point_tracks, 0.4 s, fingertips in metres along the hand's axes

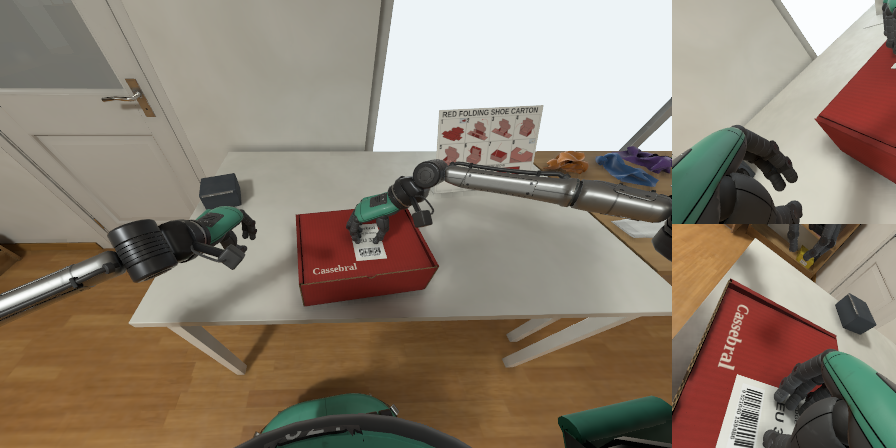R 79 37 577, 2 69 73, -99 -11 12, 29, tips 15 26 125, 21 70 126, 4 69 126, -13 68 121, -27 70 110. L -202 39 508, 4 48 88, -19 87 -46, 16, tips 15 -31 124, 24 -62 125, 6 -62 125, -10 -40 66, -22 -39 60. Base. Head -9 43. Camera 1352, 1 -69 -73
0: (370.9, 202.0, 0.490)
1: (375.9, 238.7, 0.574)
2: (356.7, 236.5, 0.580)
3 thumb: (0.015, 0.026, 0.125)
4 index: (0.021, 0.070, 0.126)
5 middle: (0.004, 0.069, 0.126)
6 ring: (-0.013, 0.068, 0.121)
7 little: (-0.027, 0.070, 0.110)
10: (218.2, 212.5, 0.403)
11: (241.4, 247.7, 0.500)
12: (247.4, 233.2, 0.517)
13 thumb: (0.015, -0.031, 0.124)
14 index: (0.024, -0.062, 0.125)
15 middle: (0.006, -0.062, 0.125)
16 ring: (-0.010, -0.040, 0.066)
17 little: (-0.022, -0.039, 0.060)
base: (0.000, 0.000, 0.000)
head: (-0.153, 0.743)

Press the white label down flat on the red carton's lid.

0: (370.3, 196.5, 0.490)
1: (376.1, 234.1, 0.574)
2: (357.9, 232.4, 0.580)
4 index: (0.020, 0.065, 0.125)
5 middle: (0.003, 0.068, 0.126)
10: (219.2, 211.8, 0.405)
11: (242.0, 247.2, 0.502)
12: (248.0, 232.7, 0.518)
